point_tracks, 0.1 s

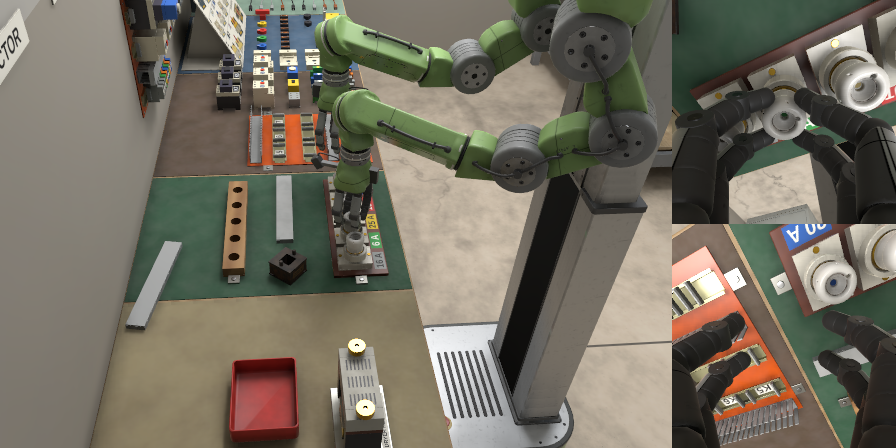R -3 -204 1508, -2 76 65, -32 61 -73, 60, tips 19 -38 147, 18 38 147, -18 38 147, -18 -38 147. L 34 -14 1342, -2 77 64, 35 -59 73, 14, tips 19 15 146, 18 -15 146, -18 -15 146, -18 15 146. Base. Camera 927, 2 -77 -64
0: (334.5, 91.8, 1.431)
1: (339.0, 128.7, 1.538)
2: (328.3, 145.9, 1.479)
3: (0.019, -0.038, 0.147)
4: (0.018, 0.038, 0.147)
5: (-0.018, 0.038, 0.147)
6: (-0.018, -0.038, 0.147)
10: (353.6, 169.3, 1.265)
11: (354.0, 211.5, 1.354)
12: (348.6, 220.9, 1.330)
13: (0.019, 0.015, 0.146)
14: (0.018, -0.015, 0.146)
15: (-0.018, -0.015, 0.146)
16: (-0.018, 0.015, 0.146)
base: (0.000, 0.000, 0.000)

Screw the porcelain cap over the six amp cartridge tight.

0: (334.5, 91.8, 1.431)
1: (339.0, 128.6, 1.538)
2: (328.2, 146.0, 1.479)
10: (353.4, 169.1, 1.265)
11: (353.4, 213.4, 1.348)
12: (348.7, 218.5, 1.335)
13: (0.019, 0.014, 0.145)
14: (0.018, -0.014, 0.145)
15: (-0.018, -0.013, 0.145)
16: (-0.018, 0.014, 0.145)
